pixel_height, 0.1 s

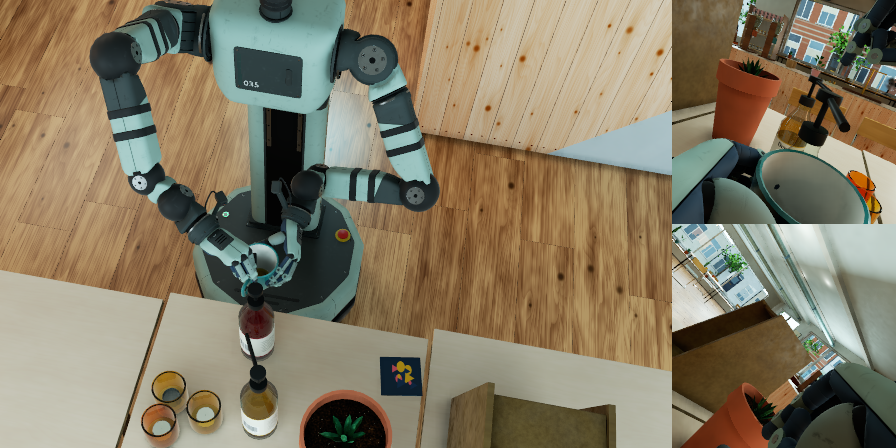R -73 1406 797, 44 82 -37, 63 -57 -52, 0, tips 18 37 68, 14 40 105, 5 37 63, -8 34 56. L -64 1528 893, -80 36 -49, -53 -3 85, 76, tips 12 8 104, 17 -82 106, 3 -78 106, -11 -77 103. Camera 1715, 5 83 55, 100 -6 0

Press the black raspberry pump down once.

R244268329500500500500t500500500i500500500m500500500r500500500 L271260187500495501484t500483503i500504501m501511500r501503500
